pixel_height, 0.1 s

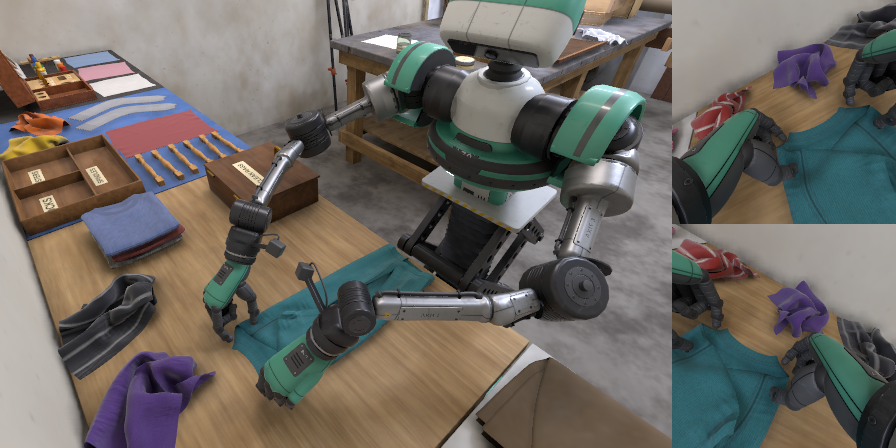R -185 622 447, 20 97 -16, -73 4 -69, 25, tips 15 20 124, 15 75 126, 6 43 74, -10 40 66, -21 39 60. L -90 621 337, -15 96 22, 79 -2 61, 24, tips 15 -20 125, 15 -74 126, 6 -43 74, -10 -40 66, -22 -39 60. Base. Camera 641, 0 63 78, 100 0 0

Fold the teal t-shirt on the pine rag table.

R240328015500500500501t500500500i501500500m500500500r500500500l500500500 L282380016500500500501t500500500i500500500m500500500r500500500l500500500 B500500500
